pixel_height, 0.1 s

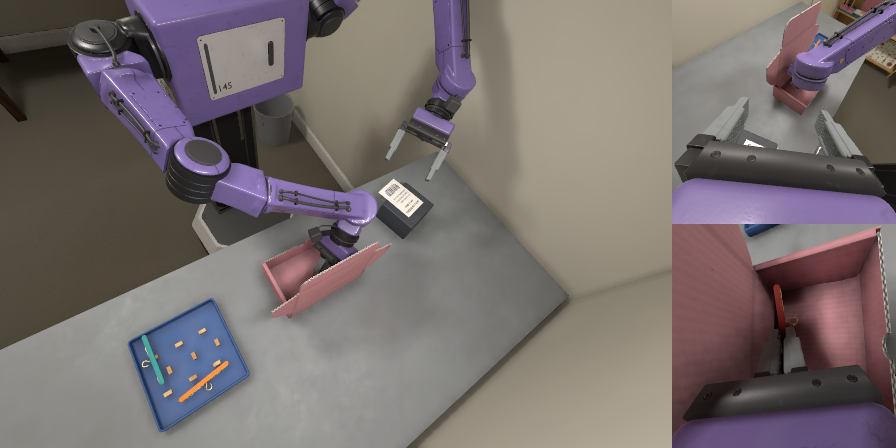R 76 728 240, -34 76 -56, -64 25 72, 8. L 260 523 460, -38 56 -74, -89 0 46, 94. Base. Camera 777, 14 87 48, 99 -16 0

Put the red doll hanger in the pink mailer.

R316282026500500500492 L408165254 B500500500
